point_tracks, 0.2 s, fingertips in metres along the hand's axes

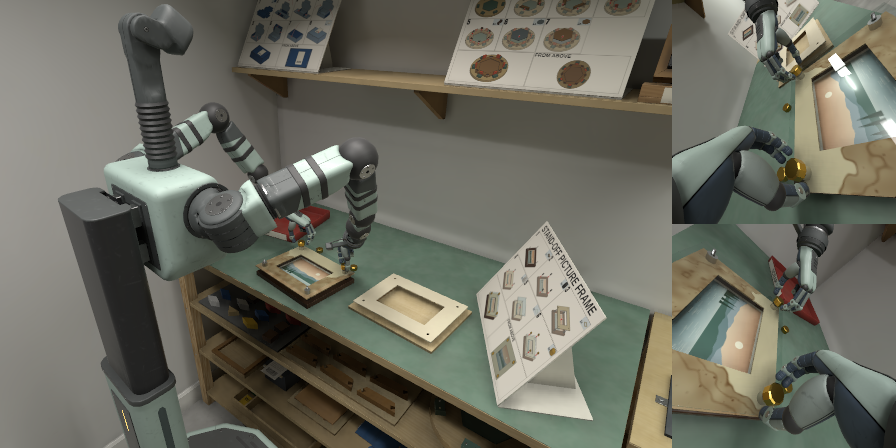R 28 126 1316, 0 90 43, -23 -42 88, 36, tips 13 15 104, 20 63 105, 5 64 105, -8 34 55. L -122 58 1458, 0 89 45, -99 -7 14, 37, tips 13 -15 104, 20 -64 105, 5 -64 105, -9 -34 55. Base. Camera 1617, -1 -90 -43
0: (344.3, 228.9, 1.264)
1: (346.3, 267.7, 1.292)
2: (341.9, 258.7, 1.341)
3 thumb: (0.013, 0.015, 0.104)
4 index: (0.020, 0.063, 0.105)
5 middle: (0.005, 0.064, 0.105)
6 ring: (-0.008, 0.034, 0.055)
10: (298.8, 208.2, 1.405)
11: (292.1, 239.0, 1.462)
12: (308.1, 240.2, 1.454)
13 thumb: (0.013, -0.015, 0.104)
14 index: (0.020, -0.064, 0.105)
15 middle: (0.005, -0.064, 0.105)
16 ring: (-0.009, -0.034, 0.055)
base: (0.000, 0.000, 0.000)

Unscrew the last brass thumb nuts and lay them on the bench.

0: (344.5, 228.6, 1.266)
1: (342.6, 267.3, 1.293)
2: (345.8, 258.3, 1.342)
3 thumb: (0.013, 0.016, 0.104)
4 index: (0.020, 0.064, 0.105)
10: (298.8, 208.0, 1.406)
11: (293.8, 237.2, 1.474)
12: (306.3, 241.8, 1.444)
14 index: (0.020, -0.065, 0.105)
